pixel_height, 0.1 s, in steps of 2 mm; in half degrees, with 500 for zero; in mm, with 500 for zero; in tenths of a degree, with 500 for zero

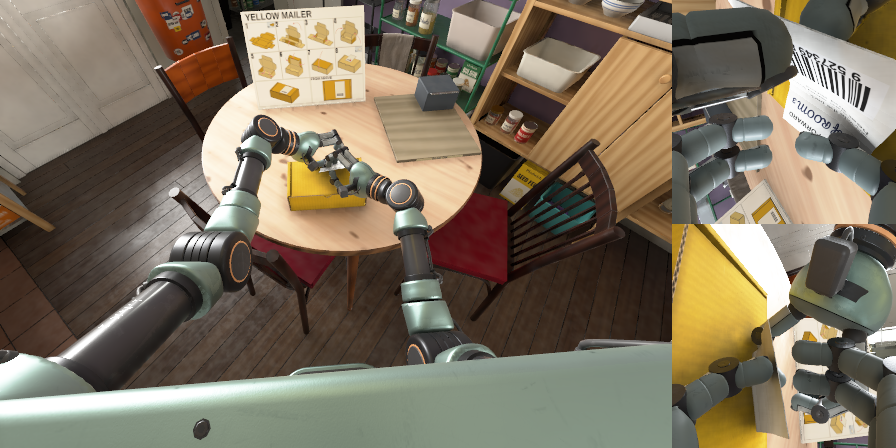R -17 517 517, -72 24 66, -3 -95 31, 12, tips 0 -16 129, 12 13 130, -12 13 130. L 2 539 585, 74 57 36, -57 81 -13, 15, tips 0 16 130, 12 -15 130, -12 -15 131. Base. Camera 1395, 0 84 54, 100 0 0

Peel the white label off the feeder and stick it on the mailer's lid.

R329167438500500500502t500499499i500501501m500500500 L335155426500500500504t500504501i500500500m500500500
